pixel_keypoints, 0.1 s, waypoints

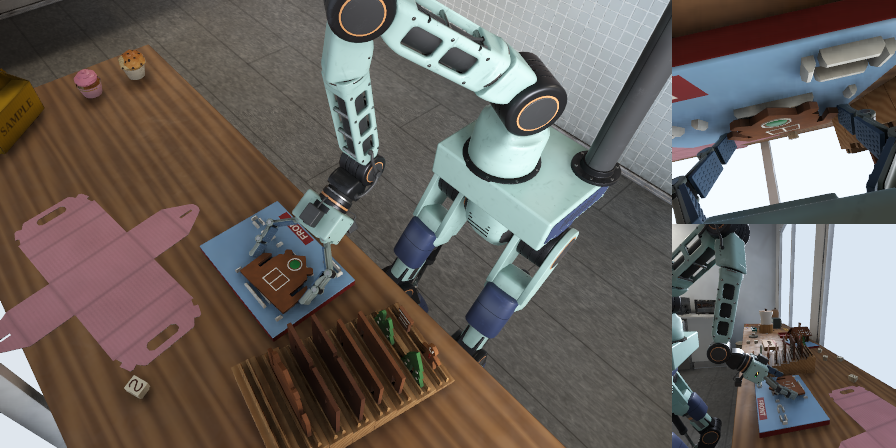R -115 108 983, -59 80 9, 70 56 -44, 138. Base. Camera 1690, 0 -62 -78

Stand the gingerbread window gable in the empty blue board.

R476508500418548497465615504 B499500500
